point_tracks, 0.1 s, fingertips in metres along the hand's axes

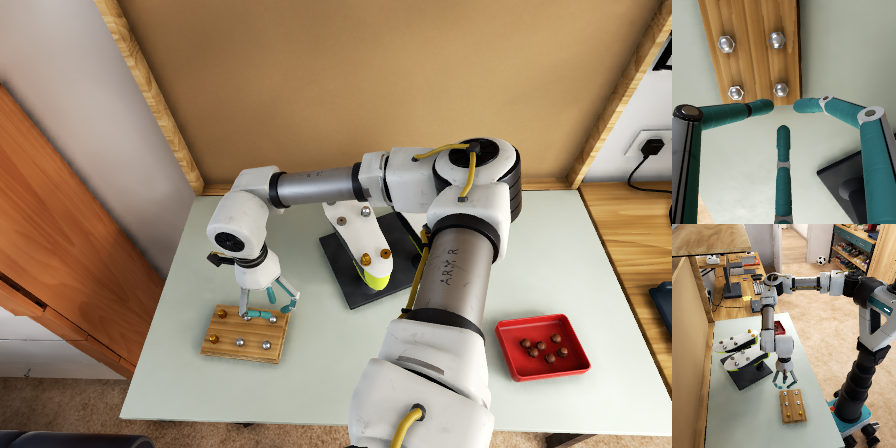R -132 179 850, 8 61 79, 67 -61 42, 25, tips 0 -19 199, 16 9 199, -17 9 199. Camera 852, -7 -61 -79
0: (261.0, 278.2, 0.756)
1: (265.7, 314.0, 0.841)
2: (281.2, 299.1, 0.860)
3 thumb: (0.000, -0.019, 0.199)
4 index: (0.016, 0.009, 0.199)
5 middle: (-0.017, 0.009, 0.199)

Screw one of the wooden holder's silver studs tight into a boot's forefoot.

0: (256.8, 281.2, 0.767)
1: (261.8, 316.6, 0.851)
2: (276.1, 301.2, 0.872)
5 middle: (-0.018, 0.009, 0.199)
